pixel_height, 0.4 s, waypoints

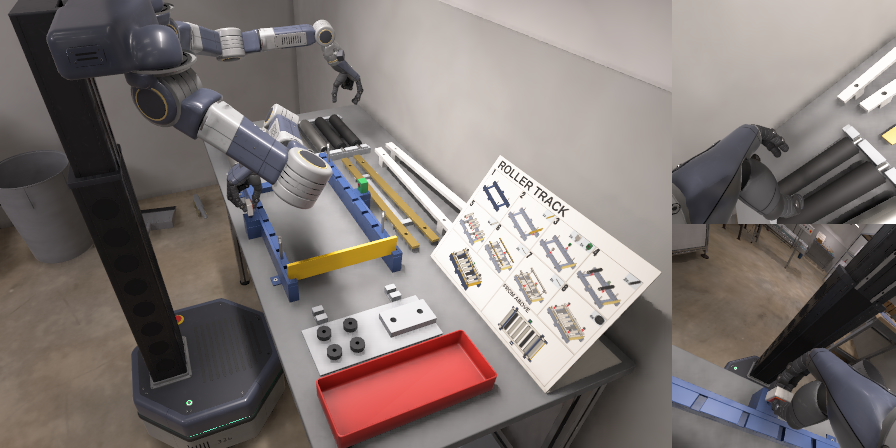R -236 694 982, 3 100 -4, -97 2 -25, 9, tips 15 34 124, 24 56 126, 6 59 125, -10 43 56, -22 42 51. L 26 642 1544, -19 98 -7, -91 -21 -35, 62, tips 15 -8 124, 24 -85 125, 6 -85 125, -10 -40 66, -21 -39 60. Base. Camera 794, -1 61 79, 100 1 0

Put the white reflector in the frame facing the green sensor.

R247207090500500500491t505522492i497486494m500493497r500499500l500500500 L344098151500500500501t500500500i500500500m500500500r500500500l500500500 B500500500
